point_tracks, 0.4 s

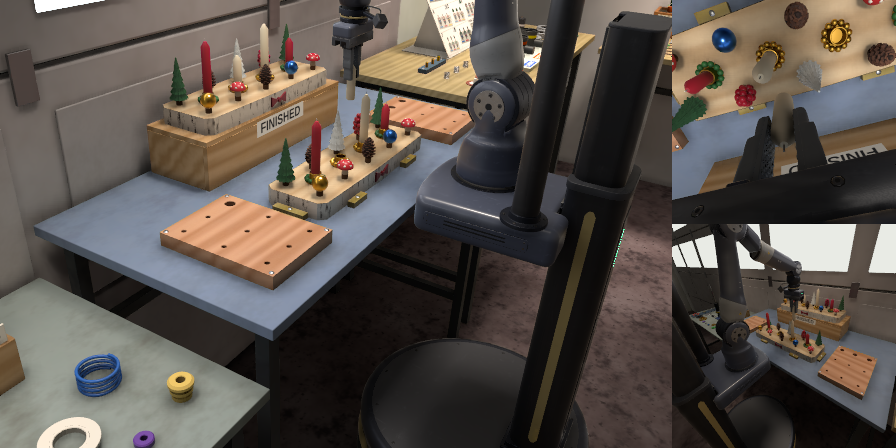R 36 -354 1538, -3 87 50, -52 41 -75, 19. Base. Camera 680, 4 -87 -49
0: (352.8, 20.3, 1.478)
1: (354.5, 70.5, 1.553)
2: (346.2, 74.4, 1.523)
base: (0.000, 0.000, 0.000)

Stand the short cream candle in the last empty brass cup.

0: (345.2, 46.6, 1.422)
1: (345.1, 98.6, 1.489)
2: (340.6, 100.9, 1.474)
